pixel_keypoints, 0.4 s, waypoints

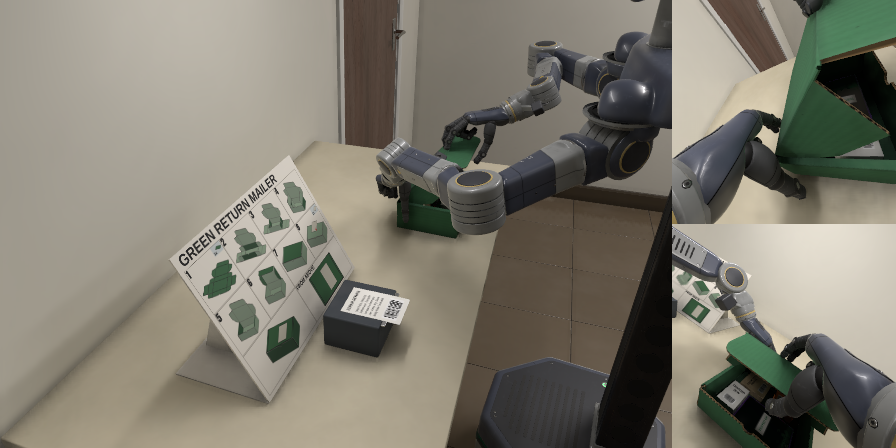R 319 -182 1376, -41 86 31, -91 -41 -8, 69, tips 15 5 124, 23 89 125, 7 90 125, -10 41 66, -21 39 59. L 170 -49 1405, 16 79 59, 7 58 -81, 95, tips 15 8 124, 23 -102 125, 7 -102 126, -10 -40 66, -22 -39 60. Base. Camera 742, -2 -86 -51

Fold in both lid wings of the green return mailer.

R644345514636419514606398514t500500500i500500500m500499500r500500500l500500500 L560411500568490498561451502t500500500i500500500m500500500r500500499l500500499 B500500500
